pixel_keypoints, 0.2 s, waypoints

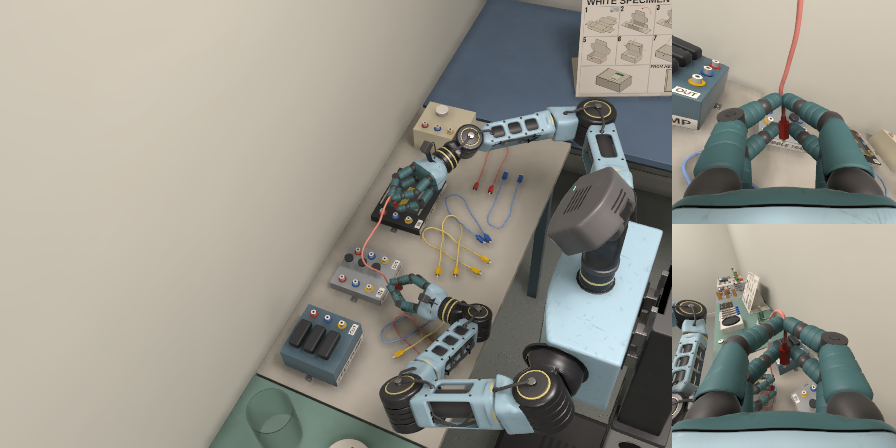R 138 -55 1657, -76 62 -20, -59 -52 62, 0, tips 18 -6 132, 19 6 131, -19 12 131, -19 -10 131. L 149 151 1774, -78 -33 53, 43 -90 6, 0, tips 18 5 132, 19 -9 132, -19 -11 131, -19 11 130. Base. Camera 1615, -13 -62 -77

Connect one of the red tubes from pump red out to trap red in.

R589433526549477536546470537t500517491i500478489m500478489r500521490 L585618502542588497540600495t500482490i500526485m500523488r500477488 B500500500
